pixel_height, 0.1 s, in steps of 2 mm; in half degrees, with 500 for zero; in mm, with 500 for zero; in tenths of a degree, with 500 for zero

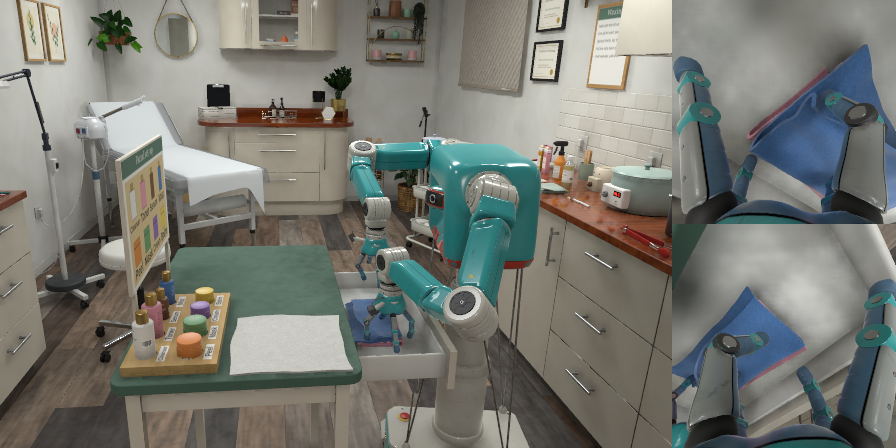R 129 611 1479, 1 100 0, 99 -1 12, 48, tips 0 -31 123, 96 0 108, 0 31 123, -90 0 114. L 154 689 1257, 0 100 0, -99 0 -12, 101, tips 0 57 123, 95 0 110, 0 -57 123, -92 0 112. Base. Camera 1426, 1 29 96, 100 -2 0

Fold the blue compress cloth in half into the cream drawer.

R373275408500500500501t500500500i501500499m500500500r496500497 L387334368500500500500t500500500i502500498m500500500r496500496 B500500500
